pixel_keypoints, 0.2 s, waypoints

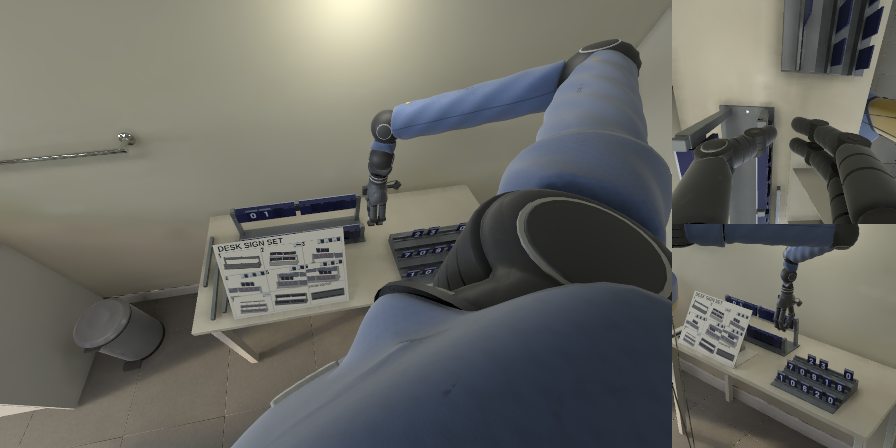R 138 -27 990, 0 67 75, 16 74 -66, 16, tips 0 -20 177, 15 19 178, -15 18 178. Base. Head -41 52. Camera 955, 0 -61 -79

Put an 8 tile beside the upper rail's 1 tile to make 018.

R554456500548488496550495503t500500500i500500500m500500500 B500500500 E501500
